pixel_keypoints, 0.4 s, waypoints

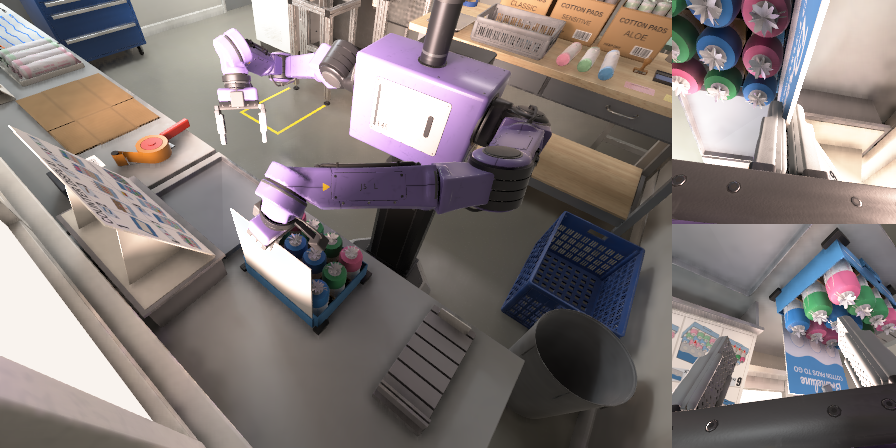R -242 -226 861, 4 94 33, 99 -9 13, 94. L -138 38 682, -30 43 85, -64 57 -51, 6. Base. Camera 808, 5 -63 -77

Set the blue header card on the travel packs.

L442488499431531501437522496 B500500500
